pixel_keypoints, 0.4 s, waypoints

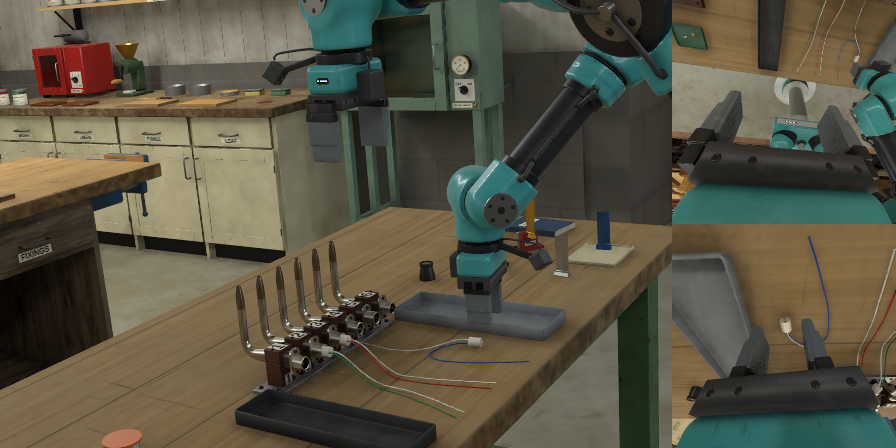R 235 137 1509, 9 96 25, -42 26 -87, 42. L 20 -102 1214, 9 96 25, 59 -26 77, 94. Camera 1443, -9 -96 -25

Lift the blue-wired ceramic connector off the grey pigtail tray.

R642525500652623500640644500 L506238500
